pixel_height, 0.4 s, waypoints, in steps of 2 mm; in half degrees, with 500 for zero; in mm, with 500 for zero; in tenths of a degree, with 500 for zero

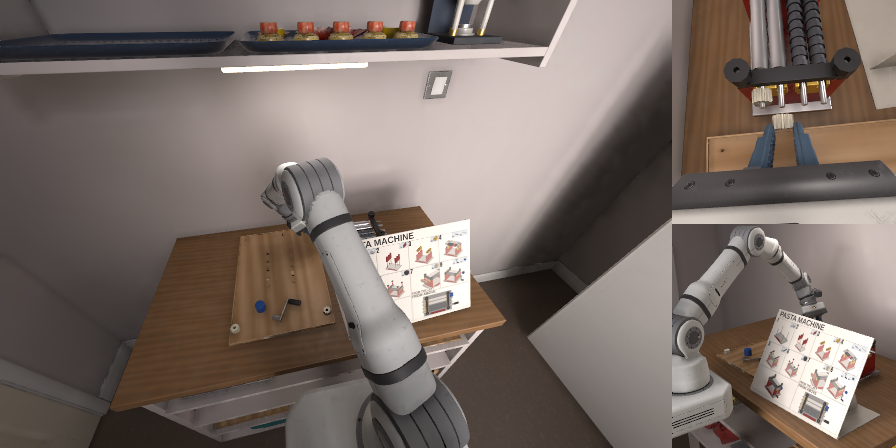R -80 642 660, 52 85 10, 19 0 -98, 21. Base. Camera 1608, 0 67 74, 100 0 0

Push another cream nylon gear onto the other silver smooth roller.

R317232483500500500479 B500500500
